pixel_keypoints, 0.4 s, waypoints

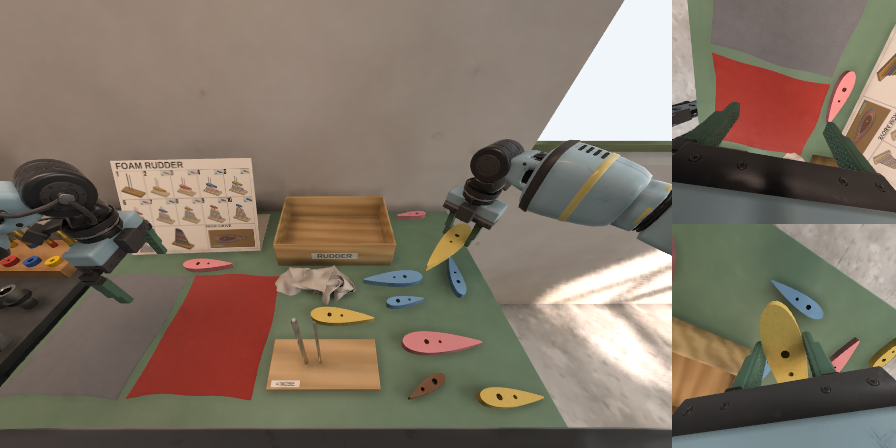R 315 29 580, 0 73 68, 66 51 -55, 47. L -402 99 468, 1 73 69, 0 -69 73, 110. Base. Head 0 43. Camera 587, 0 -73 -68

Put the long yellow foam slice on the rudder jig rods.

R622452410591509405617519441 L267509500 B500500500 E500499
